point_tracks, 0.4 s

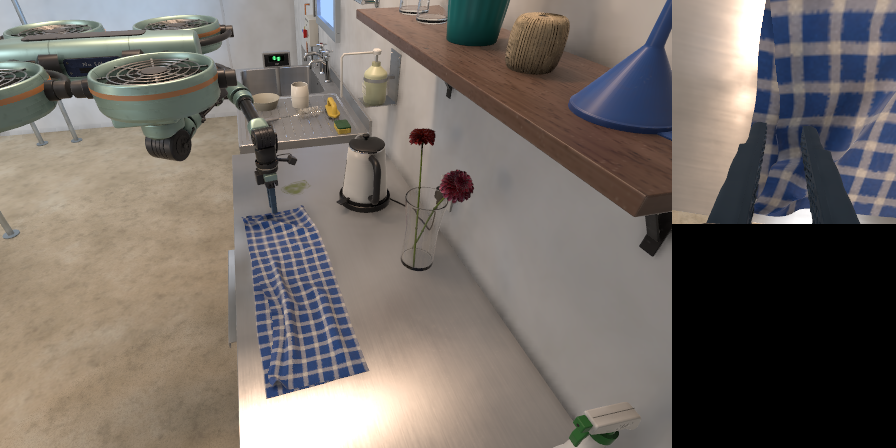R -207 -57 1285, 2 81 59, 35 55 -76, 27. Camera 784, -1 -79 -61
0: (267.6, 173.7, 1.214)
1: (270.6, 202.1, 1.302)
2: (273.8, 209.4, 1.267)

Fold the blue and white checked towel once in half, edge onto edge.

0: (267.2, 169.2, 1.204)
1: (270.1, 198.1, 1.293)
2: (273.3, 205.4, 1.257)
